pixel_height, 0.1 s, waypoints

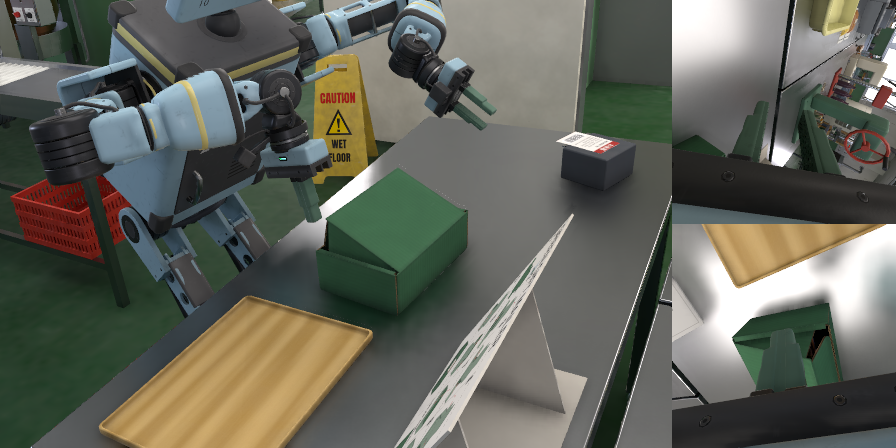R -82 530 1012, 20 97 -16, -73 26 63, 0. L 259 504 1328, 66 50 -56, 38 -87 -32, 30. Base. Camera 710, -4 48 88, 100 8 0

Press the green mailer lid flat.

R329204180500500500500 L484116206500501500500 B500500500
